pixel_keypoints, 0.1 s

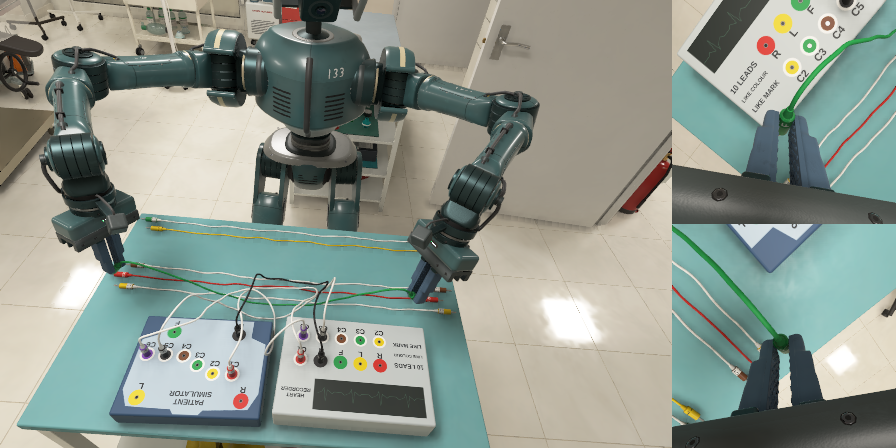R -396 69 661, -10 80 58, -46 48 -75, 11. L 144 121 654, -31 83 46, -42 -55 72, 11. Base. Camera 708, 9 -70 -71

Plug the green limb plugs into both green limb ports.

R266481511301565484290575498 L599532512555609470563621484 B500500500
